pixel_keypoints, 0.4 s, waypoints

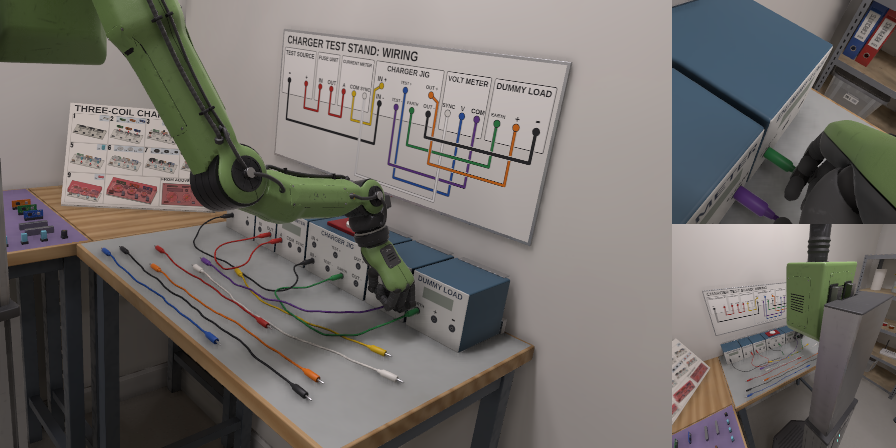R 97 156 1143, -17 79 58, 72 50 -48, 8, tips 17 31 106, 17 65 109, 7 43 74, -10 40 66. Base. Camera 536, 11 -95 -31

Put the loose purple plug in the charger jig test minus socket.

R547470438537550437548554443t500500500i500498499m500500500r500500499 B500500500
